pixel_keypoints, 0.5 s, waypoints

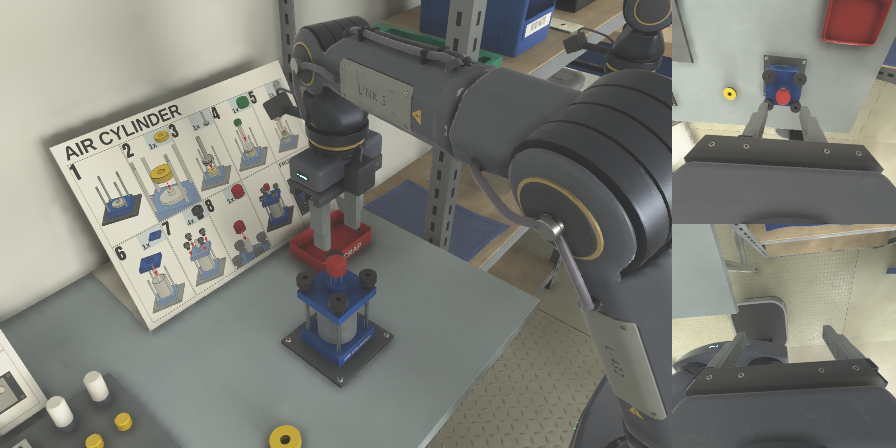R 415 -117 851, 1 78 62, 67 -47 58, 110. L 2 6 688, 1 78 62, 67 -47 58, 46. Base. Camera 650, -1 -78 -62

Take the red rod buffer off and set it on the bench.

R788277500 L500445554 B500500500
